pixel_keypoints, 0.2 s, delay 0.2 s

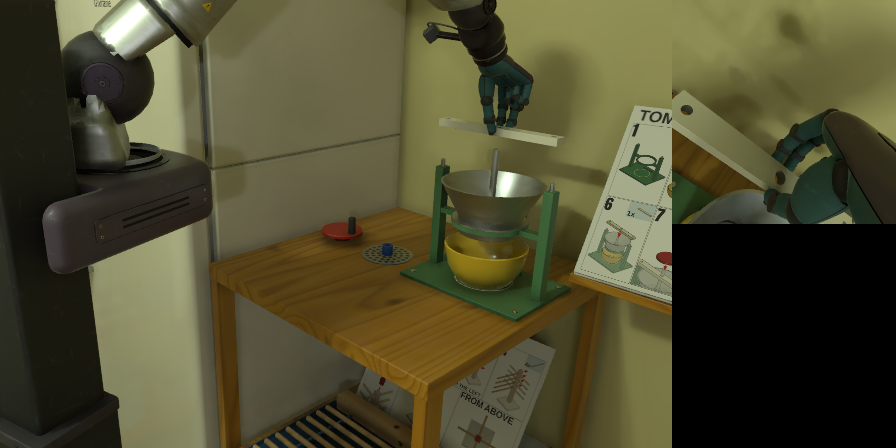R 298 -180 1150, 5 96 26, 71 -22 67, 23, tips 15 26 124, 24 64 125, 6 64 125, -10 43 56, -22 42 50. Base. Camera 483, 1 -94 -33

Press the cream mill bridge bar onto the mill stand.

R663252424656361429665360422t501513497i498494498m500493498r500500500l500500500 B500500500
